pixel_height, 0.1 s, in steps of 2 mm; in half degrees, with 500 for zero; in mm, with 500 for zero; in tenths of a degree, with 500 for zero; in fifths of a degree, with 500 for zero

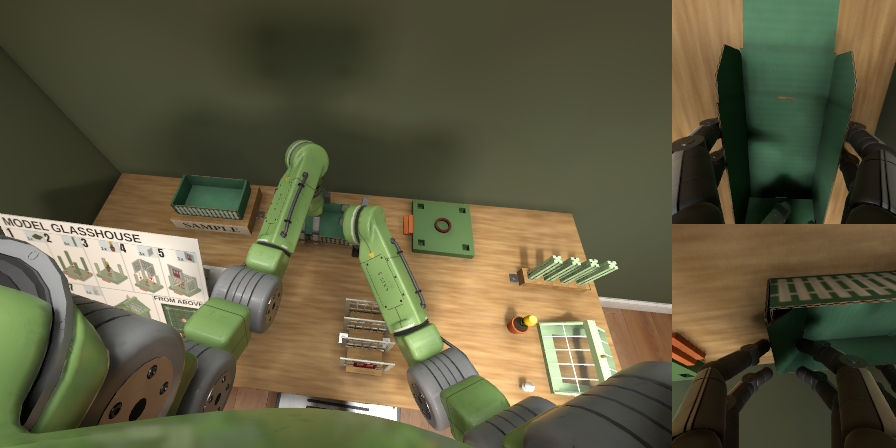R 67 733 444, 4 82 57, -99 -6 16, 28, tips 18 -22 147, 18 22 147, -18 22 147, -18 -22 147. L -63 754 444, 0 100 0, 13 0 99, 112, tips 19 63 147, 18 -65 147, -18 -66 147, -18 67 147. Base. Head 8 60. Camera 1561, 0 87 50, 100 0 0

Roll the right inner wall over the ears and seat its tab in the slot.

R359216413517501491499i500500499m500500501r500500500 L313219404500500500505t500503500i500497500m500497500r500503500 B500500500 E500499
